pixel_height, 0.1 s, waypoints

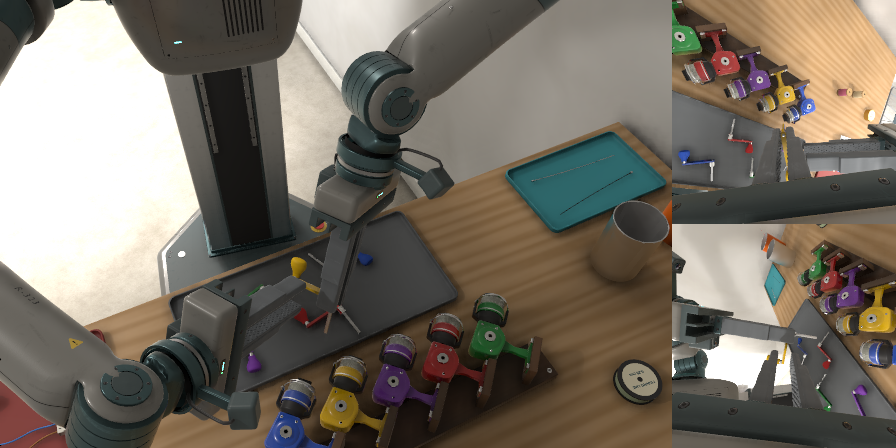R -51 626 368, 50 48 72, -20 87 -45, 20. L -2 645 381, -20 90 -39, -45 -44 -78, 9. Camera 825, 0 80 61, 100 0 0

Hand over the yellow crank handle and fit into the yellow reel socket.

R265275199468484494530 L339344170527510482491
